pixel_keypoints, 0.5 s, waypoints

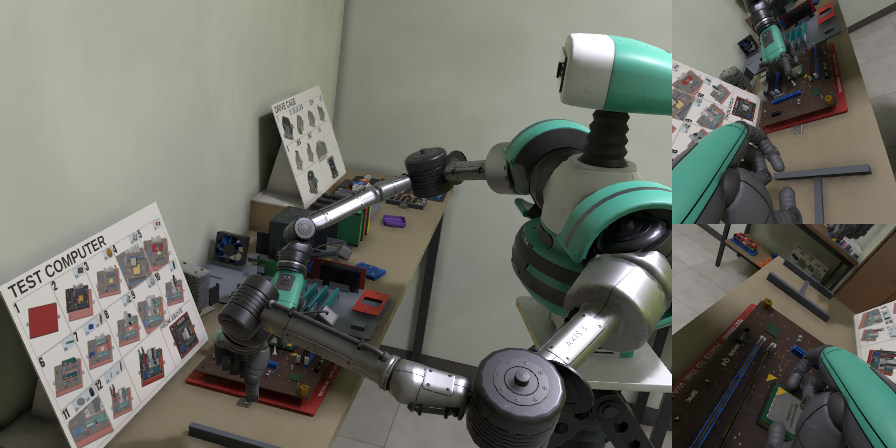R -94 233 1370, -2 95 30, -28 28 -92, 25, tips 18 20 106, 17 73 108, 7 45 63, -10 43 56, -22 42 51. L -126 245 1017, -9 93 36, 15 37 -92, 8, tips 18 -30 107, 18 -64 108, 7 -44 74, -10 -41 66, -22 -39 60. Base. Camera 1565, 10 -93 -35

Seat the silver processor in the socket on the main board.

R453579496456657494449669498t500500500i500500500m500499507r500498506l500499504 L418639500415757498414737502t501500499i500500500m500500500l500499500 B500500500
